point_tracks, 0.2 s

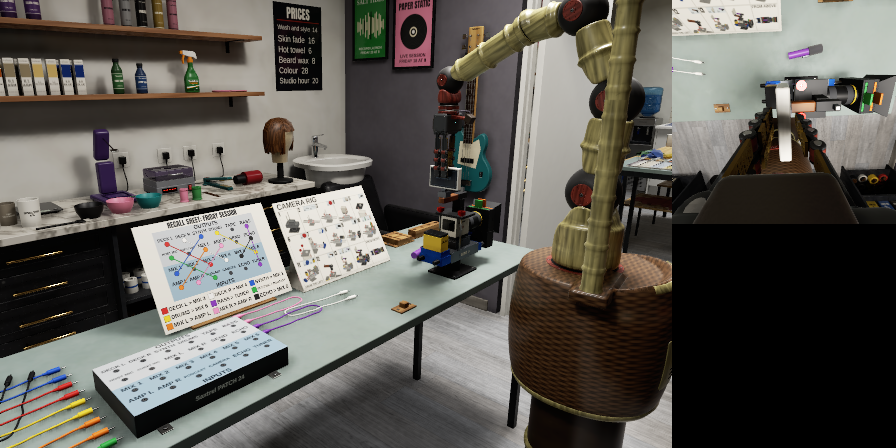R 351 -173 1585, 1 96 28, 72 -20 67, 34. Base. Camera 629, -1 -96 -27
0: (446.4, 131.2, 1.552)
1: (439.4, 170.1, 1.567)
2: (449.0, 168.0, 1.604)
base: (0.000, 0.000, 0.000)

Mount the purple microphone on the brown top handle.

0: (447.1, 123.6, 1.547)
1: (440.1, 162.7, 1.562)
2: (449.7, 160.7, 1.598)
